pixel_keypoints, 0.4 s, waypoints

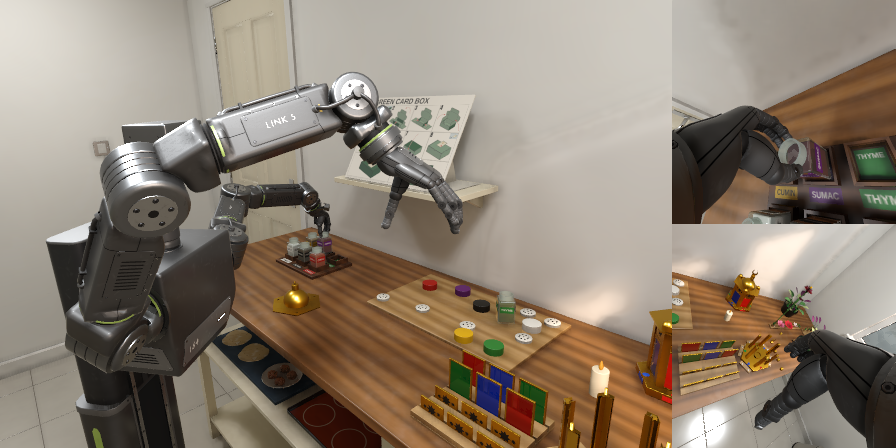R 124 -1 652, 5 96 29, 97 2 -23, 81, tips 13 -10 103, 18 89 104, 3 90 105, -11 90 102, -24 88 86. L -48 35 1713, 4 96 28, -40 28 -87, 30, tips 14 -15 105, 20 -58 105, 6 -57 104, -8 -36 47, -18 -35 43. Base. Camera 1491, -5 -96 -29

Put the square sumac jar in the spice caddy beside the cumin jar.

R582376500 L485470501485517505488513498t502484497i498510497m500505498r500500500l500500500 B500500500
